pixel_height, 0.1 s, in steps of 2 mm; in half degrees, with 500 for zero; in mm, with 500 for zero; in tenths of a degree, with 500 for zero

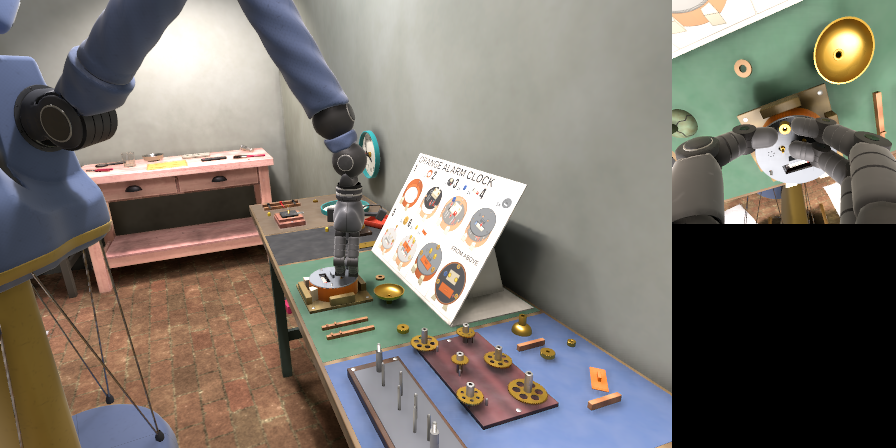R 6 430 935, -6 100 -1, -12 -2 -99, 13, tips 0 -19 159, 15 17 160, -15 17 160. Base. Camera 1281, -2 32 95, 100 6 0

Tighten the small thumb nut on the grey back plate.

R348270426503451500499t500500500i500500500m500500500 B500500500
